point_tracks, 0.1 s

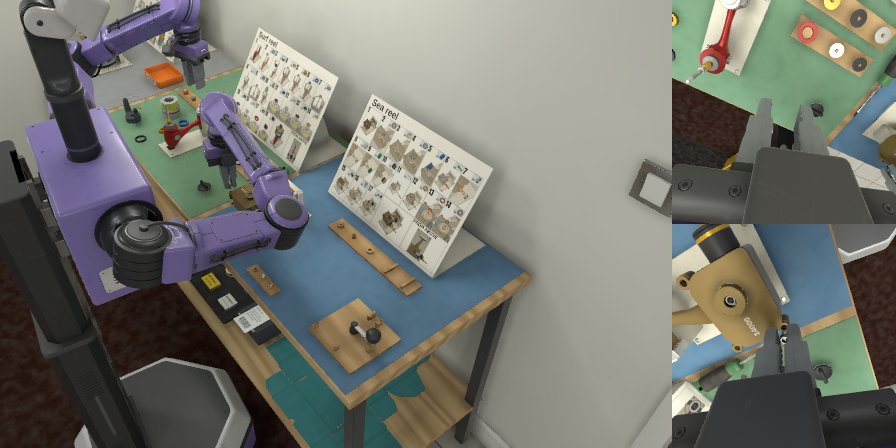R -271 -108 1474, -1 75 66, -93 24 -28, 8. L -389 -394 1611, 0 74 67, 82 38 -42, 24. Base. Camera 1043, 0 -74 -67
0: (222.7, 140.8, 1.394)
1: (233.8, 179.4, 1.478)
2: (223.1, 181.8, 1.470)
10: (187.7, 39.9, 1.530)
11: (200.6, 83.3, 1.602)
12: (189.3, 78.9, 1.620)
base: (0.000, 0.000, 0.000)

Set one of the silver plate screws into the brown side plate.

0: (222.5, 141.4, 1.396)
1: (232.3, 180.1, 1.479)
2: (224.6, 181.9, 1.473)
10: (187.7, 39.9, 1.530)
11: (200.7, 83.3, 1.601)
12: (189.3, 78.9, 1.620)
